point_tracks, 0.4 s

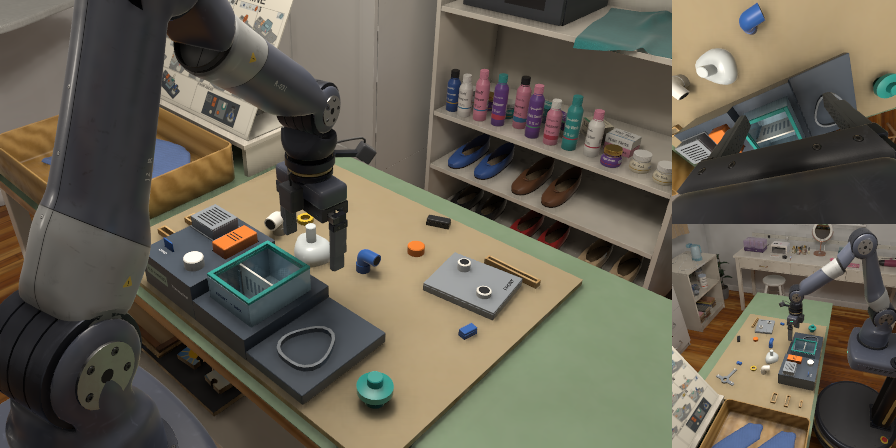R -35 29 997, 1 83 56, 62 44 -65, 107. Base. Camera 716, -2 -83 -56
0: (309.4, 172.4, 0.930)
1: (287.4, 223.6, 1.038)
2: (338.1, 262.2, 0.956)
base: (0.000, 0.000, 0.000)

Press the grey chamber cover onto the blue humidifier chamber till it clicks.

0: (388.7, 165.2, 0.945)
1: (364.8, 214.8, 1.058)
2: (409.9, 256.1, 0.965)
